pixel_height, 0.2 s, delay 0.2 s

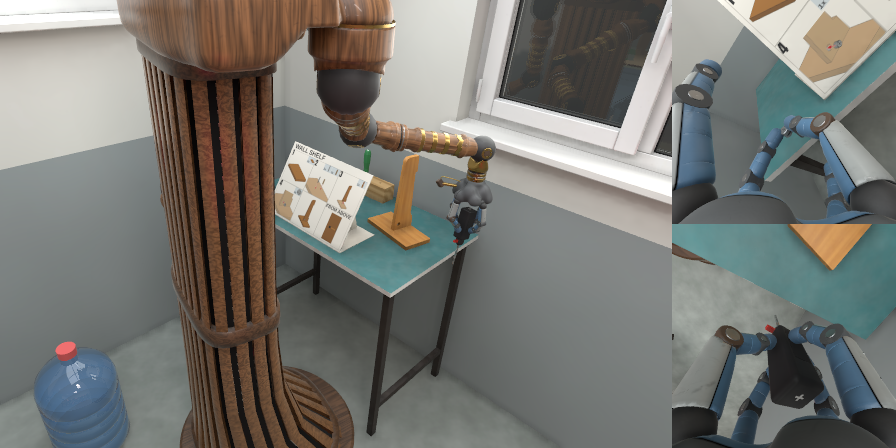R 479 813 1410, 0 100 0, 90 0 44, 34, tips 0 -28 176, 30 -8 178, 13 26 176, -22 9 175. L -330 896 1750, 74 25 63, 64 5 -77, 9, tips 0 13 179, 116 0 177, 0 -15 179, -117 0 176. Base. Camera 964, 2 50 86, 100 -5 0

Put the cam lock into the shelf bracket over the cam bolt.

R464226152500500500485t501529482i450505461m491458470r536494473 L250176143499510537491t500493496i499500500m500512494r501500501 B500500500
